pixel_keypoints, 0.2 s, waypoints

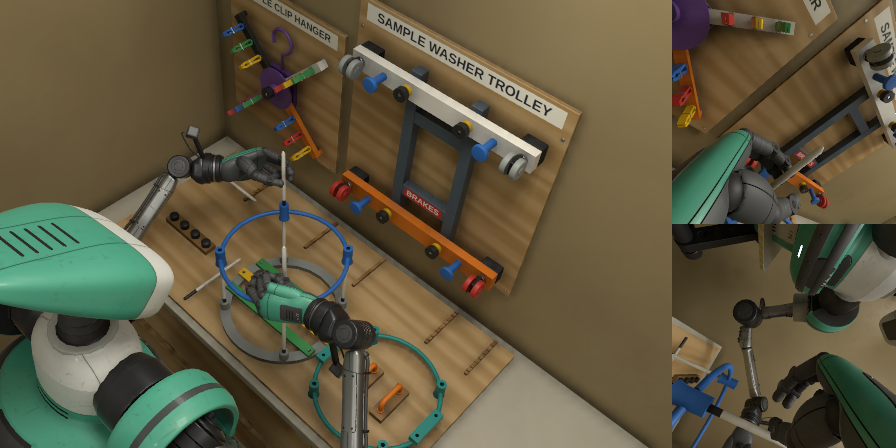R -120 104 1345, -25 -53 81, -97 11 -22, 16, tips 15 32 124, 23 62 126, 7 63 125, -10 40 66, -21 39 60. L -110 -96 1526, 79 49 -36, -60 57 -55, 17, tips 15 -31 125, 24 -63 126, 6 -63 126, -10 -40 66, -21 -39 60. Base. Camera 2204, 6 -66 -75

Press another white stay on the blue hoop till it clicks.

R447644500446579500424584500t500499500i500500500m500500500r500500500l500500500 L404392500442436501451424499t500500500m499500500r500500500l501499499 B500500500
